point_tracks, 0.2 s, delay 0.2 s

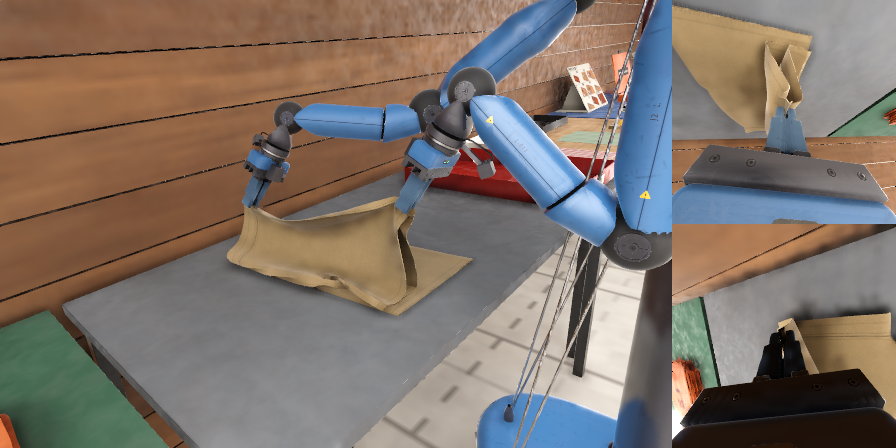R -208 -55 1079, -45 85 26, 61 8 79, 9. L 128 -37 812, -39 78 48, -65 14 -75, 3. Base. Camera 458, -8 -93 -36
0: (270.3, 156.7, 1.048)
1: (245.4, 199.8, 1.067)
2: (254.3, 201.3, 1.090)
10: (437.7, 146.6, 0.754)
11: (401.4, 203.8, 0.803)
12: (407.9, 202.5, 0.820)
base: (0.000, 0.000, 0.000)

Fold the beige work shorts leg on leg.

0: (280.5, 163.7, 1.082)
1: (256.6, 205.9, 1.098)
2: (263.8, 207.4, 1.117)
10: (447.6, 158.7, 0.802)
11: (417.1, 215.7, 0.843)
12: (422.7, 214.4, 0.860)
